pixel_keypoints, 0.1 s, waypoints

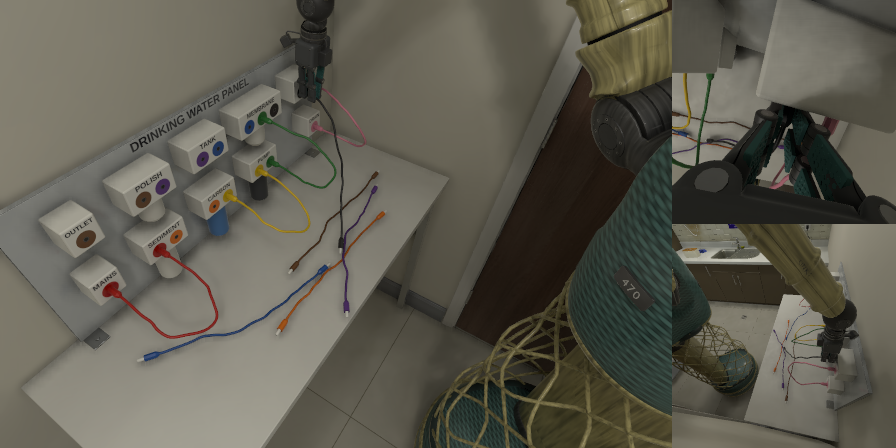R -70 -358 1105, -10 64 76, 54 -60 58, 13. Base. Camera 867, 4 -69 -72

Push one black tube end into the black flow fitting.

R476239502468303507473299501 B500500500
